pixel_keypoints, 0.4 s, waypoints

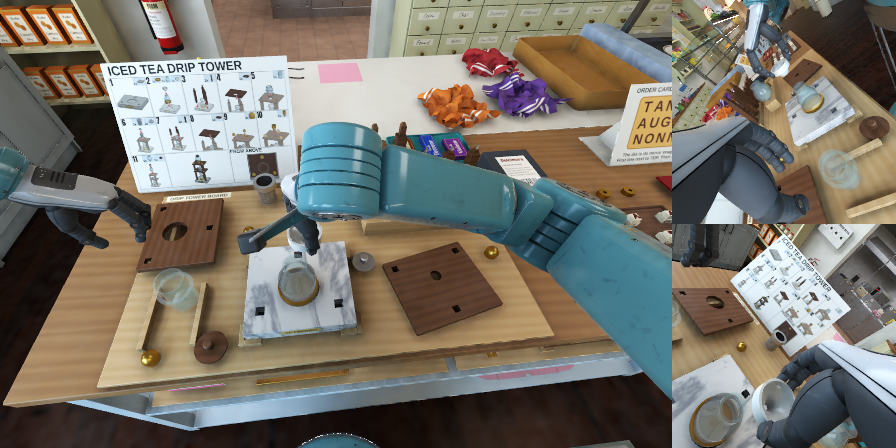R -46 12 454, 0 63 77, -34 -73 59, 46, tips 15 16 124, 24 78 125, 6 77 125. L -339 20 467, 0 63 78, -93 28 -23, 39, tips 15 -20 124, 24 -74 125, 6 -74 126. Base. Camera 1319, 0 -63 -78

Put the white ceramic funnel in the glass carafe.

R446458543460557545452518524t501519497i499489499m500490498 L232433500266525501304510499t500501500i500500500m500500500 B500500500
